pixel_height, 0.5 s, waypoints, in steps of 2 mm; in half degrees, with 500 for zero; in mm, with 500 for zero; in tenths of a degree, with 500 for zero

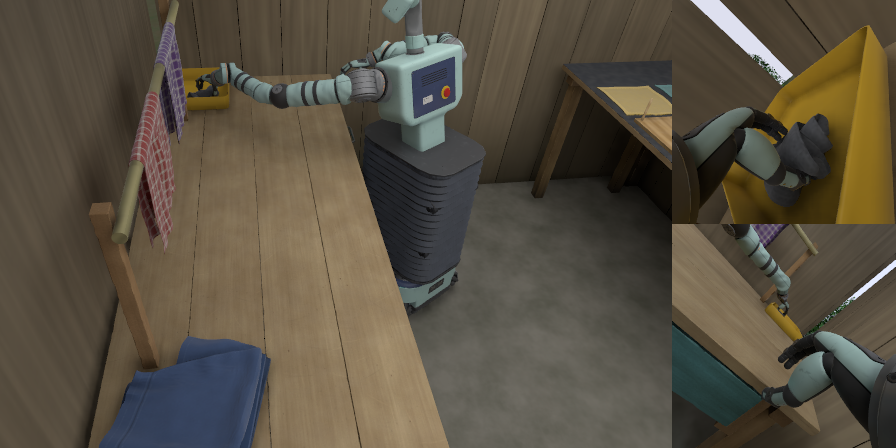R 92 1030 2153, -42 91 -5, -90 -42 -10, 40, tips 13 13 104, 18 66 105, 4 66 105. L -508 1052 2038, -27 94 19, 79 33 -52, 58, tips 13 -4 104, 18 -75 105, 3 -75 105. Base. Camera 1893, 2 66 75, 100 -4 0

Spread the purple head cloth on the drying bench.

R348079432500500500501t500499500i500500500m500500500 L212069476491500488501t500500500i500500500m500500500 B500500500
